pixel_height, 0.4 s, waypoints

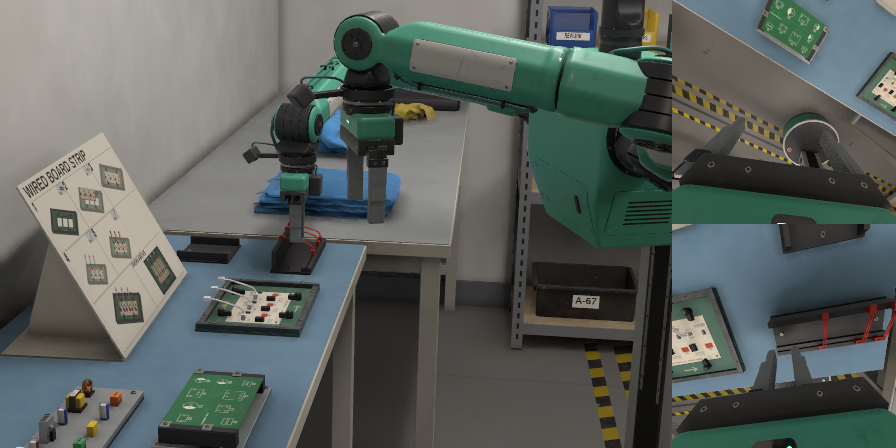R -65 578 2007, 0 100 -1, 13 1 99, 22. L 43 363 1413, 0 100 0, -20 0 98, 110. Base. Camera 653, 0 27 96, 100 -1 0

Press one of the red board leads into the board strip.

R310231060500500499500 L364201291500500500500 B500500500
